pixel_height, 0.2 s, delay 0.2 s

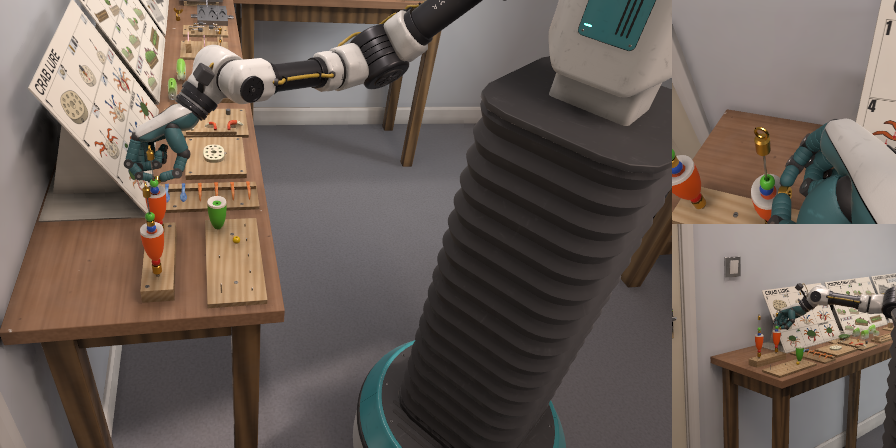R -246 564 775, 7 82 -57, -99 0 -12, 1, tips 18 34 106, 18 56 108, 7 44 69, -10 41 61, -22 40 55. Base. Camera 691, 6 62 78, 100 -10 0

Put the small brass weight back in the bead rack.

R177174135500500500499t500502499i500497499m500500501r500500500l501499501 B500500500
